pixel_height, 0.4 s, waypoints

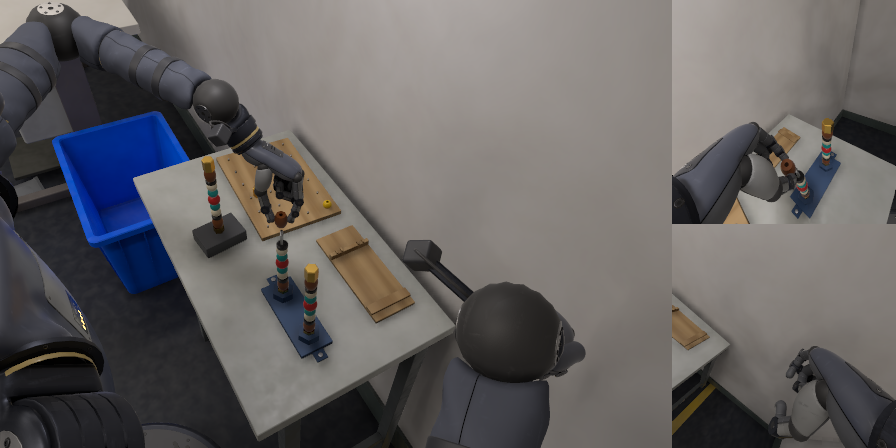R 216 510 266, 0 100 0, 78 0 62, 21, tips 16 22 106, 17 73 107, 6 44 74, -10 40 66, -22 39 59. L -58 658 616, 1 93 -38, -100 0 -4, 9, tips 15 -30 125, 15 -64 126, 7 -45 63, -10 -42 56, -22 -41 51. Base. Camera 895, 5 74 67, 100 -6 0

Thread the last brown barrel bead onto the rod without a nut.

R499361385500500500499t500501500i501500500m500500499r500500499l501499500 L282218238500497500491t500491498i501509498m500500500r500500501l500500500
